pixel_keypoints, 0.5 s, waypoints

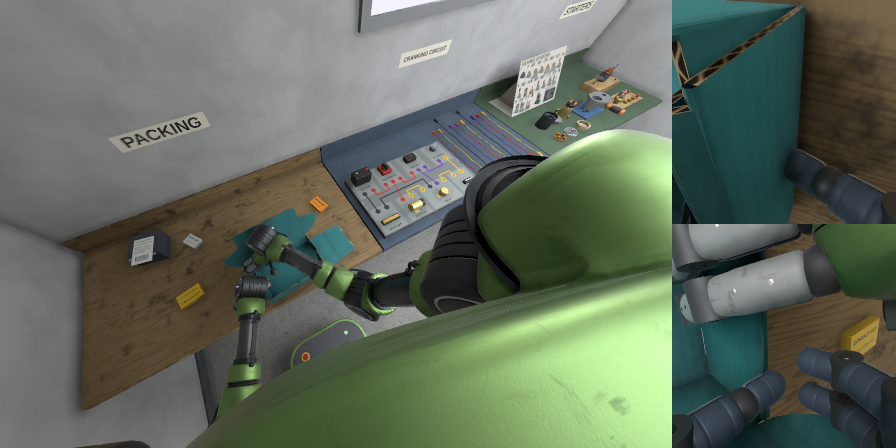R -315 176 847, -61 61 51, -57 11 -81, 7, tips 0 -8 142, 12 16 146, -12 16 147. L -293 246 888, 6 8 99, -85 53 1, 6, tips 0 7 138, 12 -16 144, -12 -15 146. Base. Camera 920, 0 -50 -87

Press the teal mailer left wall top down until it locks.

R432544515423567525412572503t500475508i500500500m500500500 L413602508425593507428590507t500483492i500519493m500521491 B500500500
